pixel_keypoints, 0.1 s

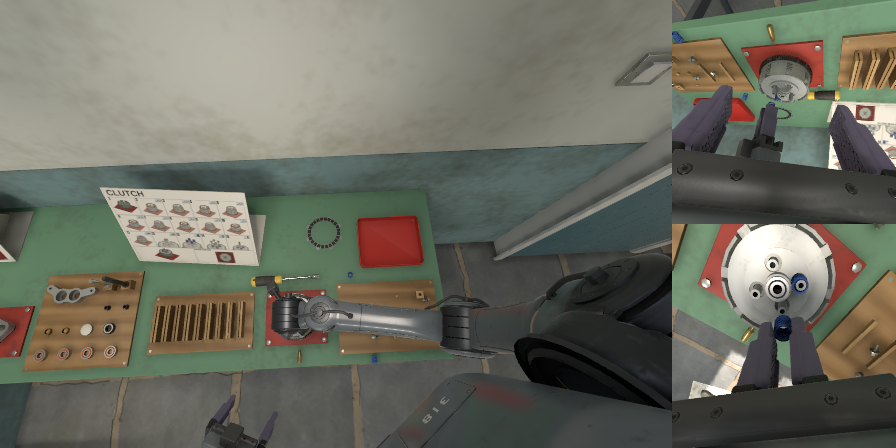R -106 270 854, -1 35 94, 67 -69 26, 17. L -191 424 686, 19 -18 96, -95 -29 14, 94. Base. Head -39 69. Camera 1803, 0 -36 -93

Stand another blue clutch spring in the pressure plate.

R455639518459647517464639512 L387850501394764501439792500 B500500500
